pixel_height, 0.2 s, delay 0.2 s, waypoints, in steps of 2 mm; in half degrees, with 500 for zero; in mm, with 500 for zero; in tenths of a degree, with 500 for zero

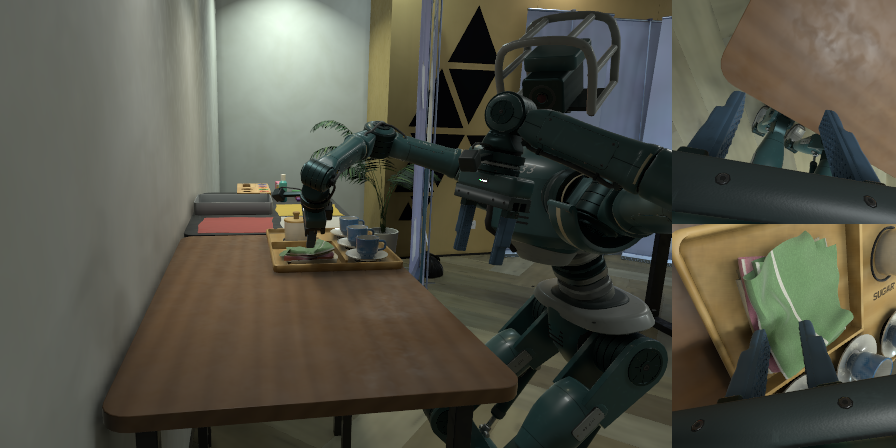R -58 304 1259, -10 82 56, -15 -57 81, 27. L 225 201 776, -16 99 -3, -50 -6 86, 66. Base. Camera 1185, 0 21 98, 100 -2 0

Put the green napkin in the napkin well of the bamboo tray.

R311230450489500498539 L477249492500499500500 B500500500
